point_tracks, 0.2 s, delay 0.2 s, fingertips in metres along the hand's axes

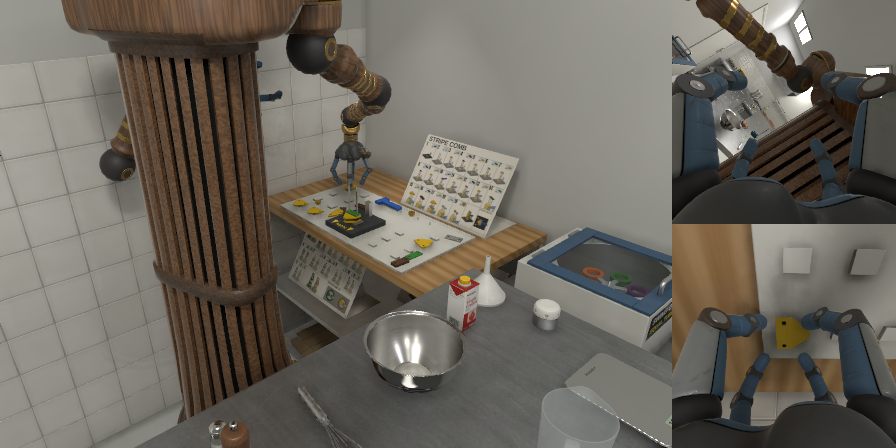R 65 -188 2225, 2 90 44, -100 -2 9, 73, tips 0 -46 179, 46 0 178, 0 46 179, -47 0 178. L -252 -431 1647, 65 2 -76, 1 -100 -1, 138, tips 0 79 179, 78 0 179, 0 -79 179, -78 0 179. Base. Camera 1714, -2 -90 -44
0: (349.9, 153.2, 2.172)
1: (360.7, 179.9, 2.220)
2: (339.4, 179.6, 2.229)
3 thumb: (0.000, -0.046, 0.179)
4 index: (0.046, 0.000, 0.178)
5 middle: (0.000, 0.046, 0.179)
6 ring: (-0.047, 0.000, 0.178)
10: (237.8, 95.4, 1.739)
11: (256.9, 64.3, 1.647)
12: (256.3, 113.6, 1.648)
13 thumb: (0.000, 0.079, 0.179)
14 index: (0.078, 0.000, 0.179)
15 middle: (0.000, -0.079, 0.179)
16 ring: (-0.078, 0.000, 0.179)
base: (0.000, 0.000, 0.000)

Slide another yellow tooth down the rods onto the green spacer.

0: (349.9, 157.5, 2.180)
1: (359.6, 183.9, 2.228)
2: (340.7, 183.7, 2.235)
3 thumb: (0.000, -0.041, 0.179)
4 index: (0.042, 0.000, 0.178)
5 middle: (0.000, 0.041, 0.179)
6 ring: (-0.043, 0.000, 0.178)
14 index: (0.079, 0.000, 0.179)
16 ring: (-0.079, 0.000, 0.179)
